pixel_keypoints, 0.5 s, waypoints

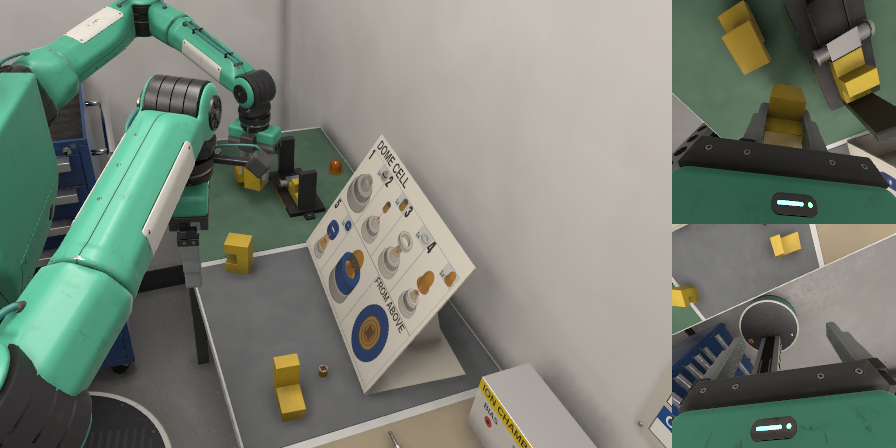R -191 33 795, -7 80 60, 15 60 -78, 110. L -190 -122 1372, -7 80 59, 94 25 -22, 40. Camera 834, 7 -79 -60

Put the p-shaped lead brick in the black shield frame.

R352425499361493499358584499 L452275512456347518447347505
